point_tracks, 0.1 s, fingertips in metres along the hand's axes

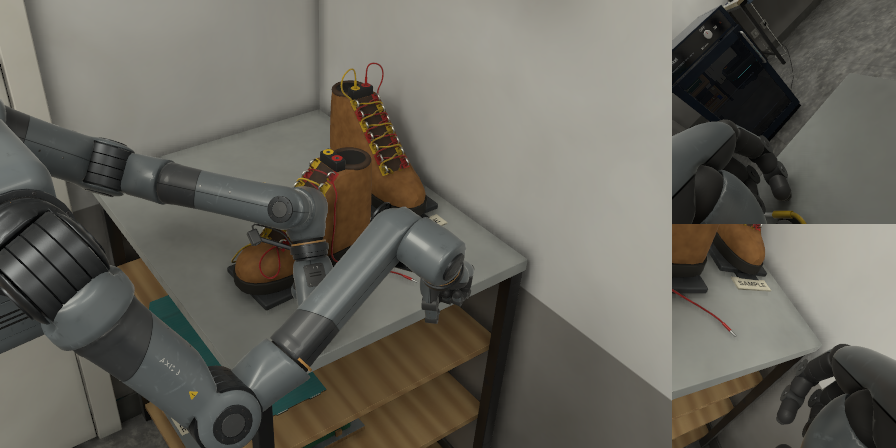R 164 138 1263, 0 81 58, 45 -52 73, 6, tips 17 30 107, 25 62 109, 6 44 75, -13 40 67. L -46 192 1366, -1 82 57, -28 -55 79, 6, tips 17 -31 108, 25 -62 109, 6 -44 74, -13 -41 67. Base. Camera 951, 0 -81 -58
0: (443.3, 249.8, 1.194)
1: (434.1, 314.2, 1.254)
2: (439.9, 304.5, 1.273)
3 thumb: (0.017, 0.030, 0.107)
4 index: (0.025, 0.062, 0.109)
5 middle: (0.006, 0.044, 0.075)
6 ring: (-0.013, 0.040, 0.067)
10: (308.1, 279.8, 1.297)
11: (306.7, 328.8, 1.376)
12: (310.4, 338.6, 1.356)
13 thumb: (0.017, -0.031, 0.108)
14 index: (0.025, -0.062, 0.109)
15 middle: (0.006, -0.044, 0.074)
16 ring: (-0.013, -0.041, 0.067)
base: (0.000, 0.000, 0.000)

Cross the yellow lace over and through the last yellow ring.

4 index: (0.025, 0.063, 0.108)
10: (308.1, 280.4, 1.298)
11: (306.6, 329.3, 1.377)
12: (310.3, 339.2, 1.356)
15 middle: (0.006, -0.044, 0.075)
